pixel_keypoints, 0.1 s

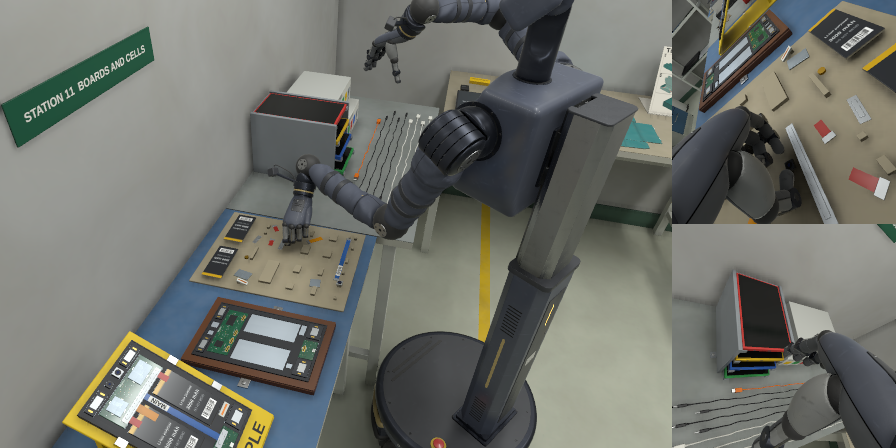R 132 -429 1437, -5 79 61, -67 -48 57, 96, tips 15 -12 123, 21 106 124, 4 106 125, -13 107 122, -28 104 102. L -129 50 1476, -5 81 58, 24 -55 80, 10, tips 17 -29 106, 18 -65 107, 6 -43 74, -10 -40 66, -21 -39 59. Base. Camera 957, 5 -79 -61

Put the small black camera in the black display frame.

R550209500 L455477504457524501455531506t500500500i500500500m500500499r500500500l500500500
